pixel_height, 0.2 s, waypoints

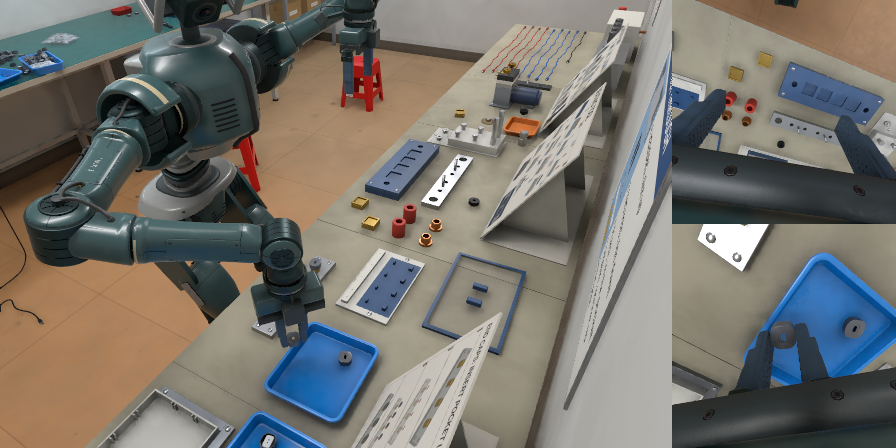R -97 658 550, 0 100 0, 95 0 32, 24. L 40 403 1092, 0 100 0, 39 0 92, 110. Base. Camera 725, -2 60 80, 100 3 0

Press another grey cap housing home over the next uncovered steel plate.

R289314071501527501486 L358078322
